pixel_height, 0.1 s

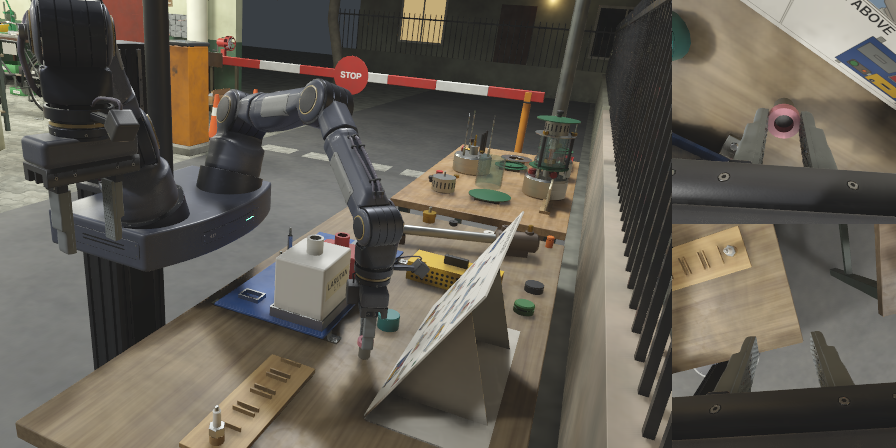R -269 255 597, 0 100 0, -58 0 -82, 48. L 97 549 887, 0 100 0, 5 0 -100, 28. Base. Camera 592, 3 35 94, 100 -7 0

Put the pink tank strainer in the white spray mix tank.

R090234336500500500500 L367321075500500500492 B500500500
